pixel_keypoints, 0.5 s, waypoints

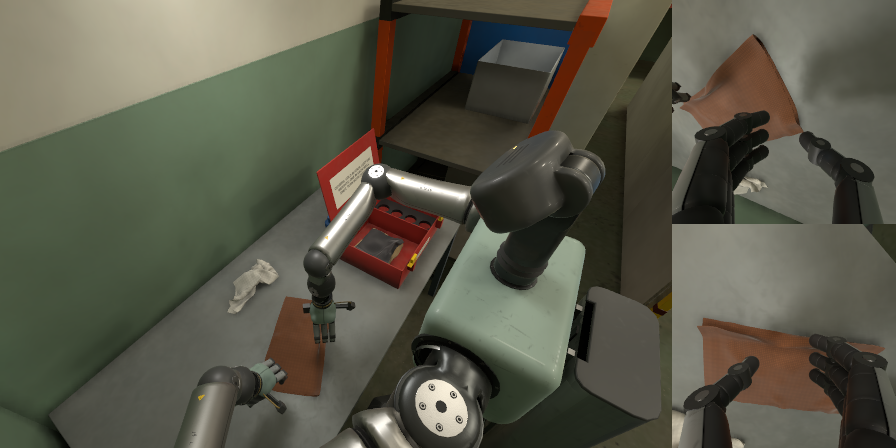R -40 329 1004, 0 73 68, 11 68 -73, 57, tips 0 -38 145, 23 37 146, 0 37 147, -23 37 147. L -186 441 865, 10 44 89, -63 72 -28, 34, tips 0 27 145, 23 -25 147, 0 -25 146, -23 -25 146. Base. Camera 1016, -1 -73 -69

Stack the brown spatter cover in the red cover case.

R483645527486654527480691522t500500500i500500500m500500500r500500500 L414769539427767544431732543t500500500i500500500m500499500r500499500 B500500500
